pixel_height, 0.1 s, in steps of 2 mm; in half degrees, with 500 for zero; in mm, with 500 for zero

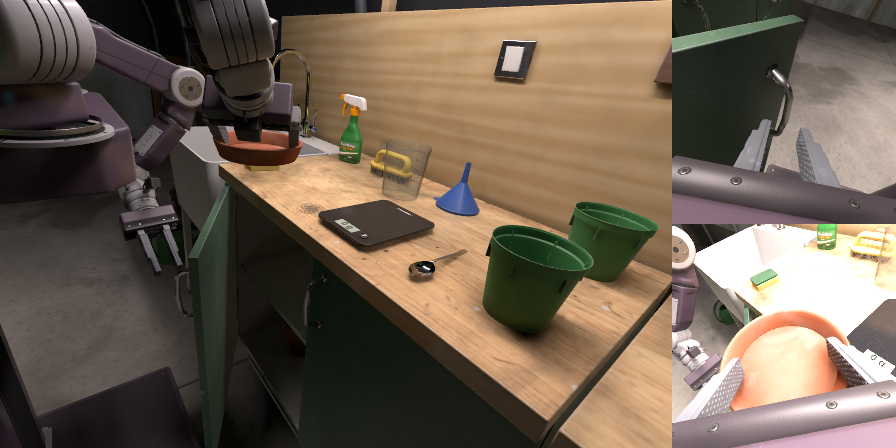R -117 137 587, -6 59 80, 100 0 8, 102. L -329 450 656, 55 56 -62, -74 0 -67, 33. Camera 1196, 4 42 90, 99 -10 0

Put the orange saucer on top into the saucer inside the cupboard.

R254139532501500500508 L166265373
